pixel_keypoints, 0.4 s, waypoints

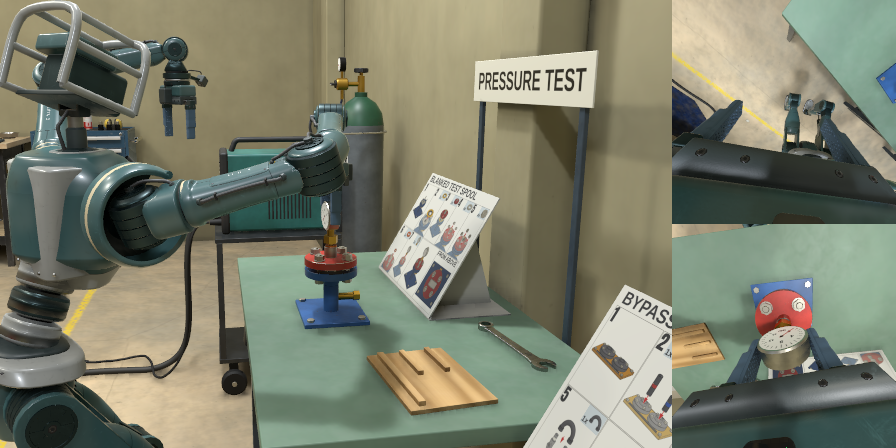R -12 -17 1417, 0 98 21, -30 -20 93, 62. L -405 -236 1699, 0 98 21, 65 16 -74, 110. Base. Camera 499, 0 -98 -21

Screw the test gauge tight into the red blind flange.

R494404500486491505501482496 L342293500 B500500500
